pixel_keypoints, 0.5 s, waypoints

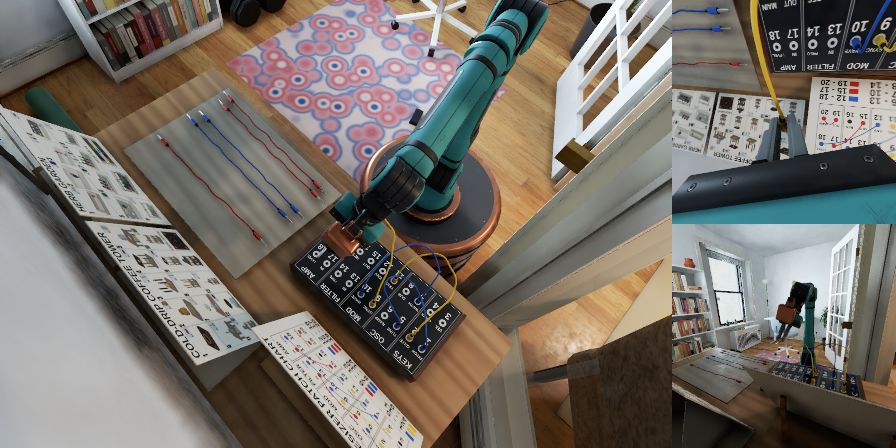R -7 39 927, -55 50 67, 71 70 5, 11. Base. Camera 1113, 6 -44 -89

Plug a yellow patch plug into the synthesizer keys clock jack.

R604523415560551432568554441 B500500500
